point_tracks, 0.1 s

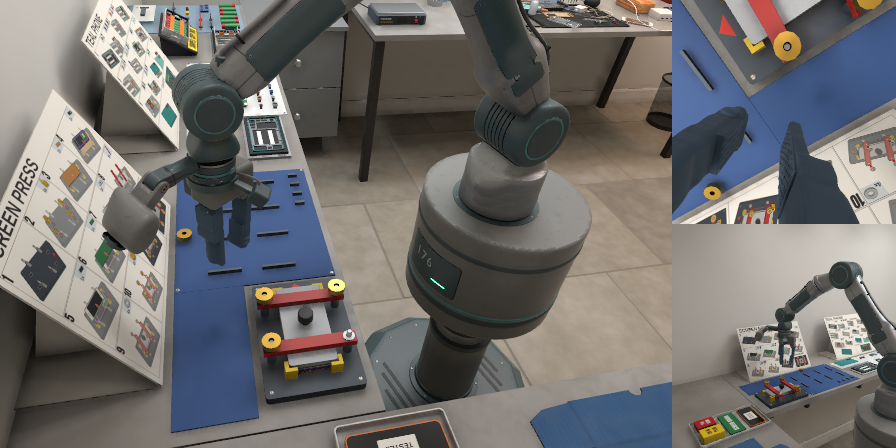R -180 45 776, -9 79 61, -58 46 -68, 33. Base. Camera 657, 6 -77 -64
0: (212.7, 187.3, 0.703)
1: (229.8, 243.8, 0.794)
2: (204.6, 261.0, 0.758)
base: (0.000, 0.000, 0.000)

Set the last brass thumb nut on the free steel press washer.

0: (193.3, 162.9, 0.745)
1: (206.5, 217.3, 0.839)
2: (194.0, 236.8, 0.797)
